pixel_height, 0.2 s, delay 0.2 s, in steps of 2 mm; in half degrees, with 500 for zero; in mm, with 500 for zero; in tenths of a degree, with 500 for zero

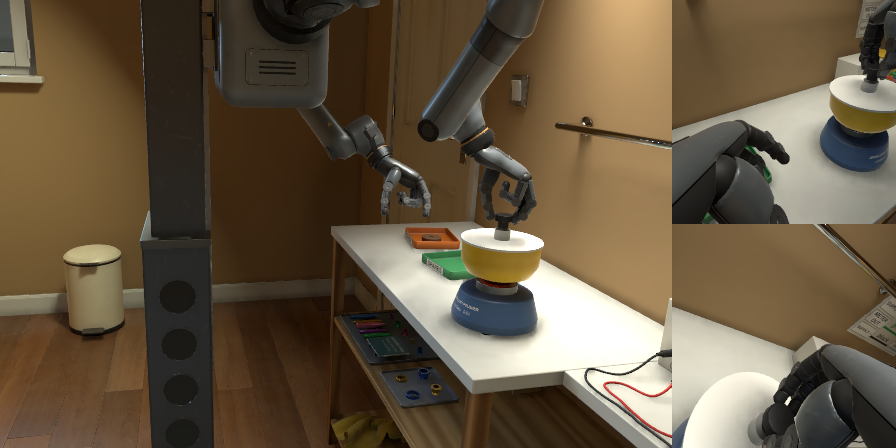R 332 267 1131, 1 100 0, 97 -1 -23, 30, tips 16 22 123, 26 69 125, 6 67 125, -14 43 56. L 170 320 1355, -3 84 -54, -100 -7 -5, 53, tips 17 1 124, 28 -93 125, 6 -44 75, -13 -40 67. Base. Camera 1248, 1 25 97, 100 -3 0

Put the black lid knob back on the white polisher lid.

R504213491501425500508t500498500i501505500m500507500r500497509 L404210464t500500500i501500500m500500499r500500500
